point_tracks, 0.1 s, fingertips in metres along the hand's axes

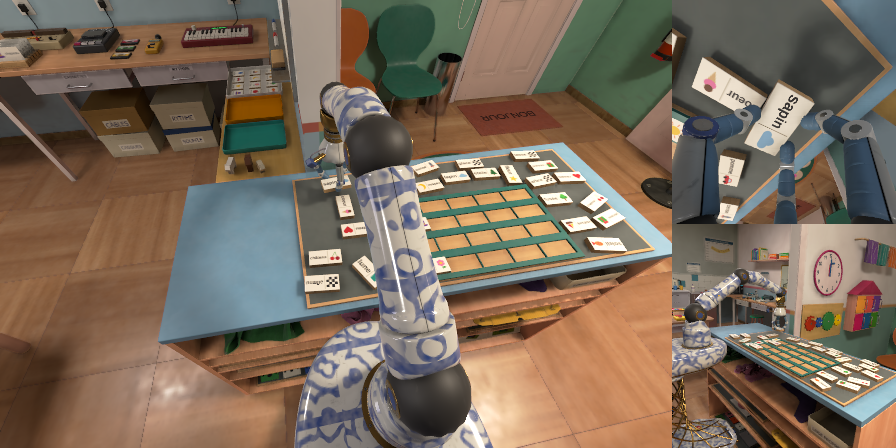R -3 -135 867, -1 61 79, -27 -76 59, 44, tips 0 -36 147, 21 17 144, -21 17 144. Base. Camera 664, 0 -62 -79
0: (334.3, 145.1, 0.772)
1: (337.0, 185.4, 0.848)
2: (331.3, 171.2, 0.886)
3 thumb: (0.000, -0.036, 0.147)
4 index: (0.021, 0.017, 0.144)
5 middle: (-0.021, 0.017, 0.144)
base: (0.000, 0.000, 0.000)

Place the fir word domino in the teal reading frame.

0: (354.9, 148.3, 0.751)
1: (355.0, 187.6, 0.832)
2: (350.0, 176.3, 0.861)
3 thumb: (0.000, -0.022, 0.143)
4 index: (0.016, 0.009, 0.142)
5 middle: (-0.016, 0.009, 0.142)
